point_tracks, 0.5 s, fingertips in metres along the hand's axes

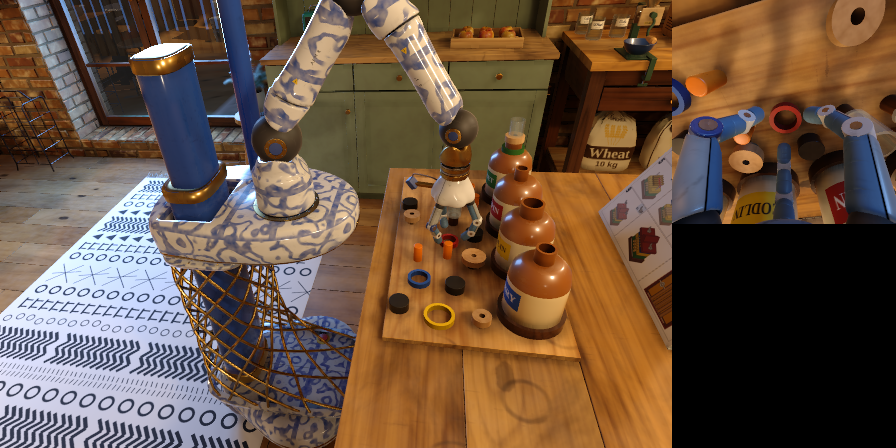R 259 17 992, 8 81 59, 80 -40 44, 52, tips 0 -34 146, 29 17 146, -29 17 146. Base. Camera 657, -8 -81 -58
0: (452.2, 185.6, 0.922)
1: (437.2, 237.1, 0.977)
2: (458.8, 224.3, 1.008)
3 thumb: (0.000, -0.034, 0.146)
4 index: (0.029, 0.017, 0.146)
5 middle: (-0.029, 0.017, 0.146)
base: (0.000, 0.000, 0.000)

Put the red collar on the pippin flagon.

0: (451.9, 189.5, 0.928)
1: (438.3, 239.7, 0.985)
2: (457.4, 228.3, 1.013)
3 thumb: (0.000, -0.030, 0.146)
4 index: (0.026, 0.015, 0.146)
5 middle: (-0.025, 0.015, 0.146)
